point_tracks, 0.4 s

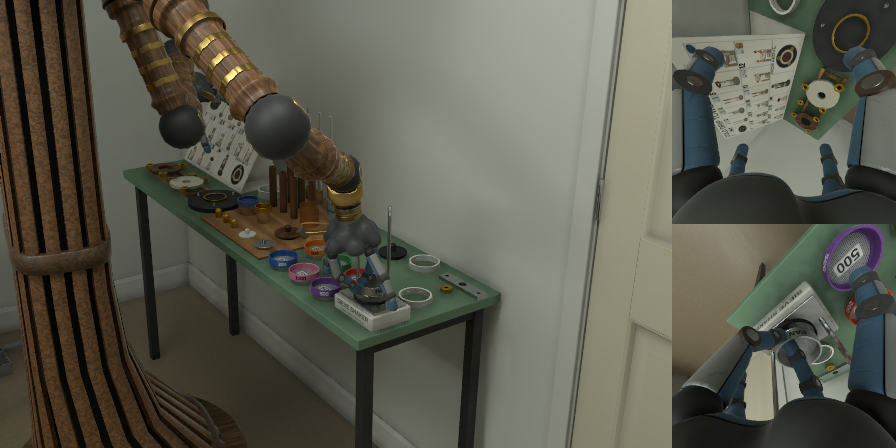R 52 139 1977, 13 87 47, 79 -38 49, 0, tips 0 -8 178, 116 0 177, 0 8 178, -115 0 177. L -392 -312 2651, 19 56 81, 11 81 -58, 195, tips 0 110 179, 110 0 179, 0 -110 179, -110 0 179. Base. Camera 951, 0 -93 -37
0: (351.4, 238.6, 1.921)
1: (354.5, 286.6, 1.972)
2: (361.4, 282.9, 1.982)
3: (0.000, -0.008, 0.178)
4: (0.116, 0.000, 0.177)
5: (0.000, 0.008, 0.178)
6: (-0.115, 0.000, 0.177)
10: (192.6, 92.7, 2.554)
11: (206.1, 146.6, 2.588)
12: (204.5, 94.0, 2.714)
13: (0.000, 0.110, 0.179)
14: (0.110, 0.000, 0.179)
15: (0.000, -0.110, 0.179)
16: (-0.110, 0.000, 0.179)
base: (0.000, 0.000, 0.000)

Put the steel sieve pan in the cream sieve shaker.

0: (350.9, 243.6, 1.923)
1: (355.2, 290.8, 1.976)
2: (362.0, 286.8, 1.986)
3: (0.000, 0.005, 0.170)
5: (0.000, -0.014, 0.163)
6: (-0.116, 0.000, 0.177)
10: (192.5, 92.7, 2.554)
11: (206.1, 146.6, 2.588)
12: (204.4, 94.0, 2.714)
